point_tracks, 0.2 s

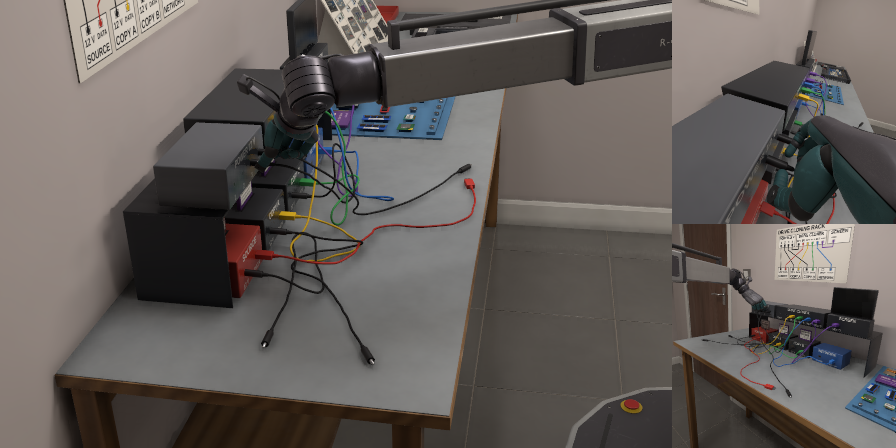R -118 -98 1476, -45 76 47, 22 -41 88, 5, tips 17 30 104, 18 66 105, 6 35 83, -8 31 74, -18 31 66. Base. Camera 777, -4 -89 -46
0: (294.5, 103.5, 1.420)
1: (261.3, 166.4, 1.465)
2: (265.7, 161.0, 1.487)
3: (0.017, 0.030, 0.104)
4: (0.018, 0.066, 0.105)
5: (0.006, 0.035, 0.083)
6: (-0.008, 0.031, 0.074)
7: (-0.018, 0.031, 0.066)
base: (0.000, 0.000, 0.000)

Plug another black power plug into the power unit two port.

0: (312.5, 96.8, 1.406)
1: (278.5, 160.7, 1.450)
2: (282.4, 155.4, 1.472)
3: (0.017, 0.031, 0.104)
4: (0.017, 0.065, 0.105)
5: (0.007, 0.036, 0.086)
6: (-0.009, 0.031, 0.076)
7: (-0.017, 0.032, 0.070)
